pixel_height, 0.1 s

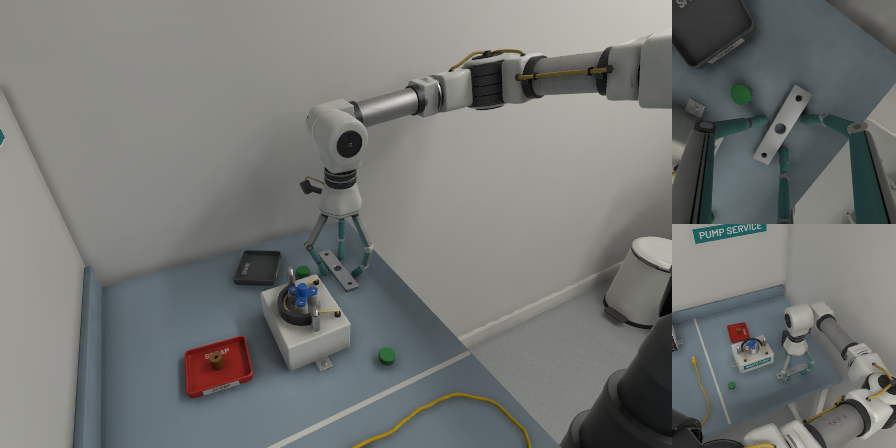R 9 539 639, 0 100 0, 89 0 46, 57, tips 0 -35 199, 30 18 199, -30 18 199. Base. Camera 550, 0 56 83, 100 0 0

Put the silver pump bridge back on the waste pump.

R339266010500500500498t500502500i498499501m502499500 B500500500
